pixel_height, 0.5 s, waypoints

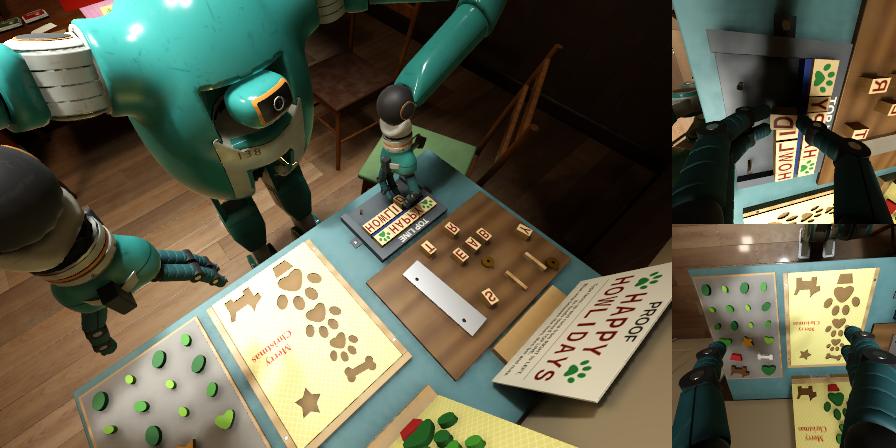R -233 399 127, 0 100 0, 78 0 63, 126, tips 0 -75 146, 12 74 147, -12 74 147. L 137 617 458, 15 97 -20, 60 -25 -76, 26, tips 0 22 146, 12 -22 147, -12 -22 147. Base. Camera 664, -2 85 53, 100 3 0

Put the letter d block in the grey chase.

L398199042500500500485t500495498i500504499m500504499
